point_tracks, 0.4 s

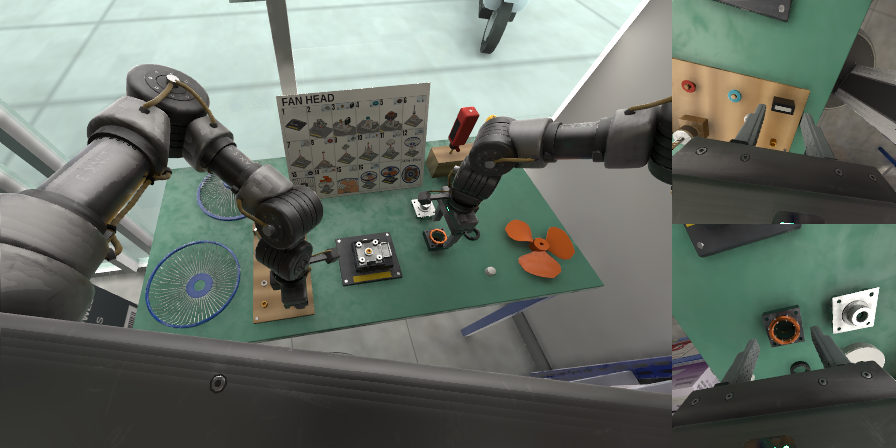R 283 17 728, 0 53 85, -15 -84 53, 72. L -86 159 640, 0 53 85, 15 84 -53, 50. Camera 695, 0 -53 -85
0: (459.0, 202.4, 0.626)
1: (448.2, 244.6, 0.704)
2: (435.7, 215.1, 0.752)
10: (290.9, 271.6, 0.539)
11: (299.4, 306.3, 0.622)
12: (296.9, 277.4, 0.659)

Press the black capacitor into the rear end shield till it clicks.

10: (291.4, 274.8, 0.555)
11: (299.6, 308.1, 0.639)
12: (297.1, 279.8, 0.675)
